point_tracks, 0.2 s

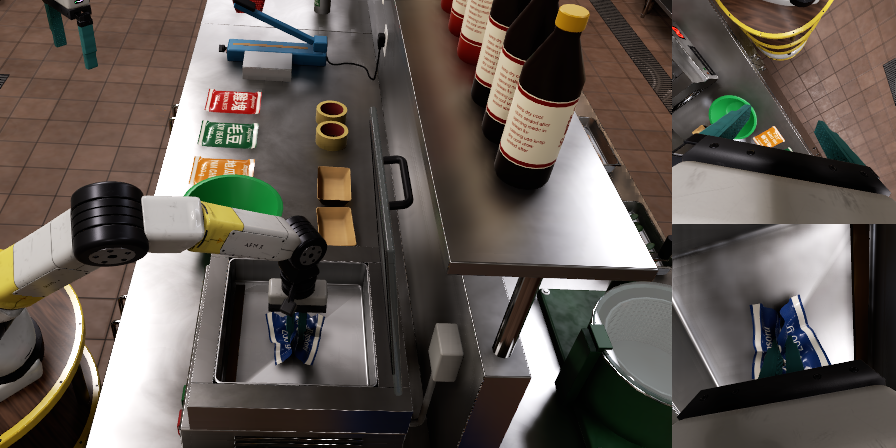R -82 226 1376, -7 74 67, -100 -3 -7, 8. L -550 -365 1418, -8 74 67, -72 -51 47, 110. Camera 1224, 8 -74 -67
0: (296.8, 294.3, 1.296)
1: (301.6, 333.7, 1.377)
2: (287.9, 333.4, 1.375)
10: (63.5, -5.0, 1.338)
11: (57.9, 38.4, 1.449)
12: (91.2, 62.1, 1.387)

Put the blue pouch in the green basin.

0: (296.9, 292.6, 1.293)
1: (300.8, 332.2, 1.375)
2: (288.2, 331.9, 1.373)
10: (63.6, -5.0, 1.338)
11: (58.1, 38.5, 1.449)
12: (91.4, 62.1, 1.387)
